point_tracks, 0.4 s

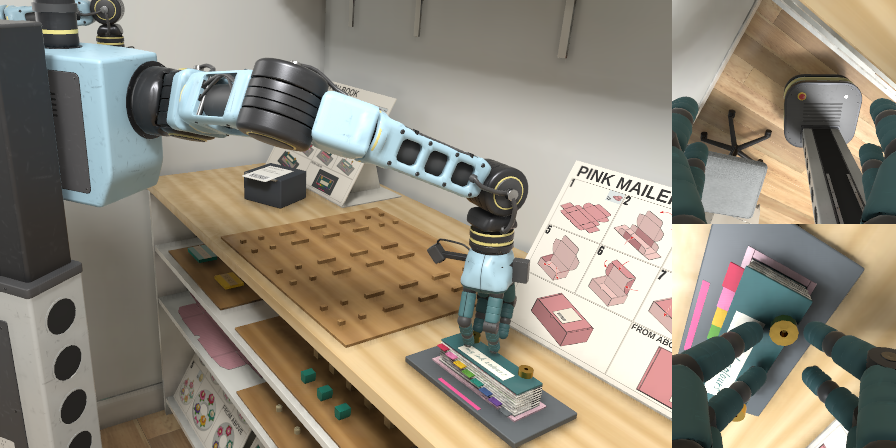R 218 159 914, 3 95 32, 50 -29 82, 26, tips 19 -21 131, 19 21 131, -19 21 131, -19 -21 131. L -511 -269 1469, -4 93 36, 92 17 -35, 112, tips 19 66 131, 19 -66 131, -19 -66 131, -19 66 131. Base. Camera 538, 4 -93 -36
0: (489.5, 255.7, 0.876)
1: (480.3, 339.8, 0.895)
2: (490.0, 325.9, 0.933)
3: (0.019, -0.021, 0.131)
4: (0.019, 0.021, 0.131)
5: (-0.019, 0.021, 0.131)
6: (-0.019, -0.021, 0.131)
10: (110.7, 54.6, 1.426)
11: (138.2, 110.8, 1.446)
12: (93.1, 104.5, 1.492)
13: (0.019, 0.066, 0.131)
14: (0.019, -0.066, 0.131)
15: (-0.019, -0.066, 0.131)
16: (-0.019, 0.066, 0.131)
base: (0.000, 0.000, 0.000)

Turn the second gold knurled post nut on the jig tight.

0: (489.2, 256.4, 0.876)
1: (481.5, 338.7, 0.900)
2: (488.8, 328.3, 0.928)
3: (0.019, -0.016, 0.131)
4: (0.019, 0.016, 0.131)
5: (-0.019, 0.016, 0.131)
6: (-0.019, -0.016, 0.131)
10: (110.7, 54.6, 1.426)
11: (138.2, 110.7, 1.446)
12: (93.1, 104.6, 1.492)
